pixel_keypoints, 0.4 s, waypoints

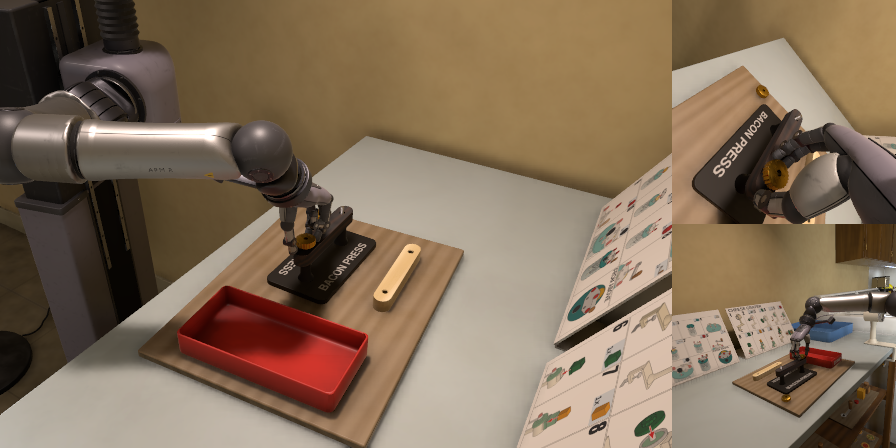R -47 22 824, -4 85 53, 56 -42 71, 34, tips 13 16 104, 20 62 106, 6 63 106, -8 35 49. Base. Camera 559, 3 -84 -54

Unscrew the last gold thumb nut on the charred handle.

R468407502448517527488520480t499500500i500501499m500500499r500498506 B500500500
